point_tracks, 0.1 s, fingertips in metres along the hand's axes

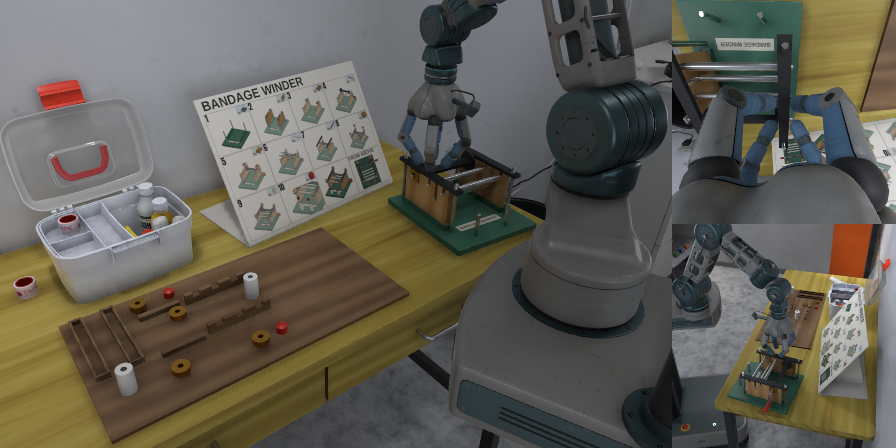R 193 -132 1134, -1 86 52, -97 -14 22, 34, tips 0 -27 156, 24 0 156, 0 25 156, -26 0 156. Base. Camera 624, 0 -85 -52
0: (436.7, 99.9, 1.072)
1: (444.1, 159.0, 1.129)
2: (417.5, 156.1, 1.140)
3 thumb: (0.000, -0.027, 0.156)
4 index: (0.024, 0.000, 0.156)
5 middle: (0.000, 0.025, 0.156)
6 ring: (-0.026, 0.000, 0.156)
base: (0.000, 0.000, 0.000)

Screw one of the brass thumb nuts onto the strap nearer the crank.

0: (431.4, 99.3, 1.056)
1: (438.5, 159.1, 1.113)
2: (412.9, 156.4, 1.123)
4 index: (0.025, 0.000, 0.156)
6 ring: (-0.024, 0.000, 0.155)
